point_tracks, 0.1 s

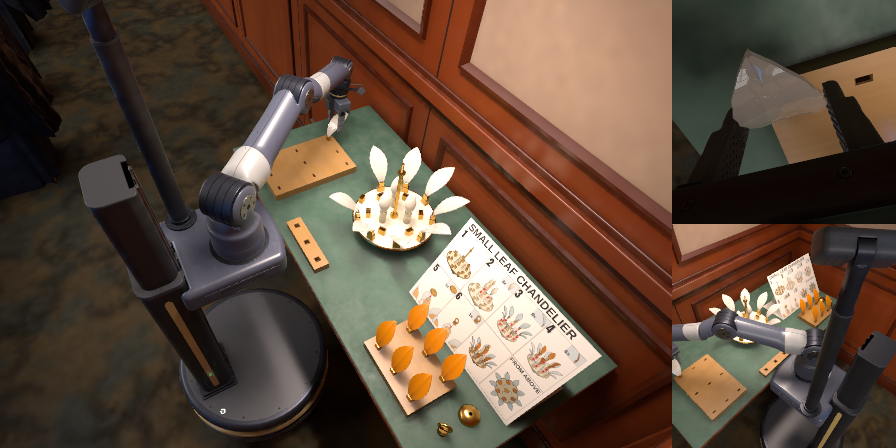R -2 -382 1632, -9 66 74, 47 69 -56, 59. Base. Camera 1096, 1 -63 -78
0: (337.4, 94.2, 1.543)
1: (329.7, 116.6, 1.654)
2: (339.5, 128.2, 1.610)
base: (0.000, 0.000, 0.000)

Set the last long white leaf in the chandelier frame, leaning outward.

0: (337.5, 94.5, 1.543)
1: (331.6, 118.9, 1.647)
2: (337.8, 126.2, 1.619)
